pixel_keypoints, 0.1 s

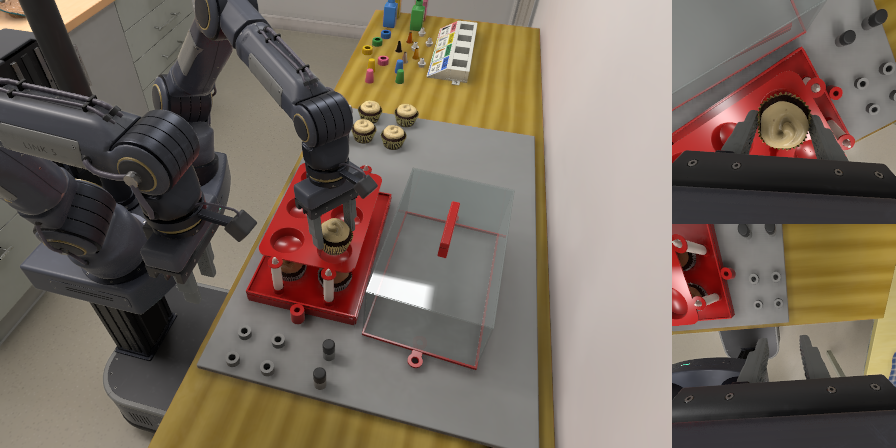R -187 79 667, 0 69 73, -26 70 -66, 36. L -3 14 861, 7 76 65, -79 44 -42, 59. Base. Camera 800, 0 -69 -72

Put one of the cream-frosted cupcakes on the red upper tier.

L492431505481527506514499503 B500500500
